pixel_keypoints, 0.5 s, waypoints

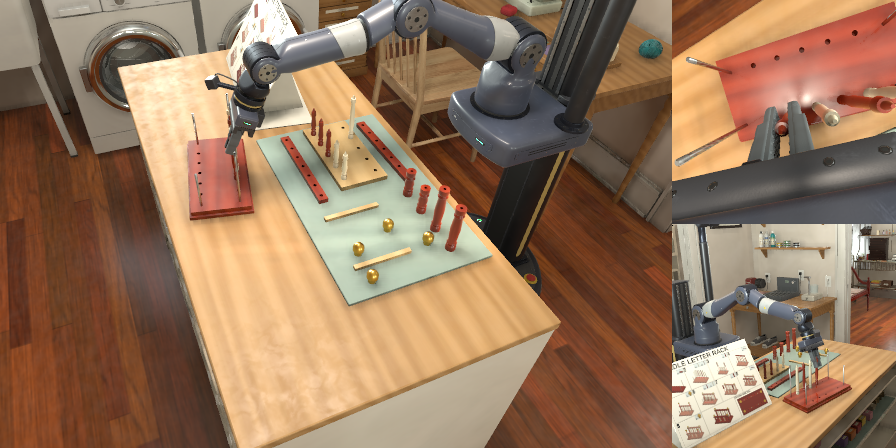R -247 -181 1242, -42 70 59, -21 -70 68, 11. Base. Camera 891, 4 -70 -71

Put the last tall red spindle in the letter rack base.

R410323503395390506394382500 B500500500
